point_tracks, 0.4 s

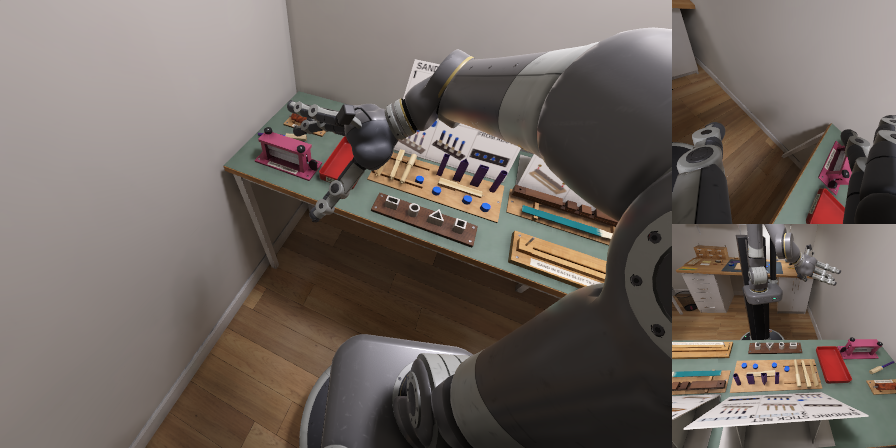R -50 -108 550, -82 32 48, -21 -94 26, 152, tips 0 -93 176, 30 122 160, 0 90 178, -30 122 160. Base. Camera 715, 0 -58 -82
0: (362.8, 138.8, 0.492)
1: (318.1, 208.3, 0.527)
2: (301.6, 129.4, 0.573)
3: (0.000, -0.093, 0.176)
4: (0.030, 0.122, 0.160)
5: (0.000, 0.090, 0.178)
6: (-0.030, 0.122, 0.160)
base: (0.000, 0.000, 0.000)

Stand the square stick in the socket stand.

0: (363.4, 133.8, 0.484)
1: (317.6, 201.2, 0.523)
2: (303.7, 128.7, 0.567)
3: (0.000, -0.081, 0.176)
4: (0.030, 0.125, 0.157)
5: (0.000, 0.078, 0.178)
6: (-0.030, 0.125, 0.157)
